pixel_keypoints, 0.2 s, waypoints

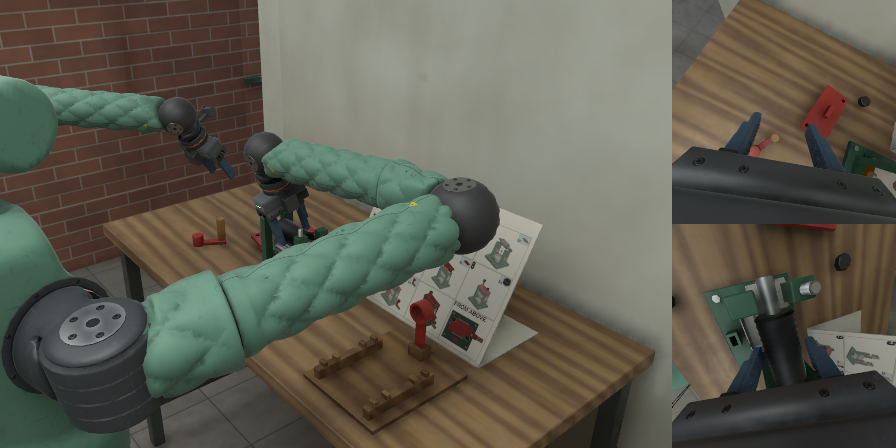R -96 17 1454, 24 79 57, 75 -52 41, 58. L -296 -137 1668, 35 55 75, 79 26 -56, 62. Base. Camera 784, 0 -91 -42

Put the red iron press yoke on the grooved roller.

R441432493443512494470484494 L369377500404427502378418501 B500500500
